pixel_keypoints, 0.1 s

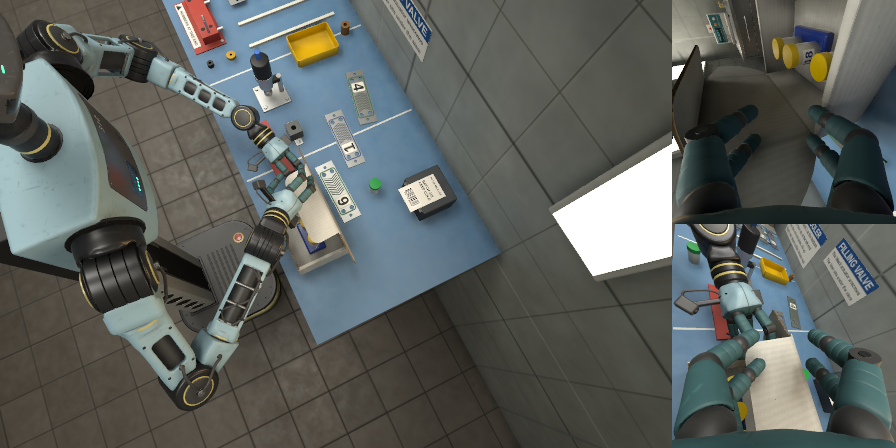R -101 -111 1002, 22 -70 68, 82 -25 -52, 49, tips 19 -33 131, 19 33 131, -19 33 131, -19 -30 131. L -95 -124 1133, 67 72 18, -14 -12 98, 51, tips 19 33 131, 19 -35 131, -19 -35 131, -19 34 131. Base. Camera 1180, 0 -28 -96

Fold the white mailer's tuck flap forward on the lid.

R443483508448440509471426504t500501500i500501500m500500500r500489500 L435383502464432505467432498t500508500i500500500m500500500r500500500 B500500500
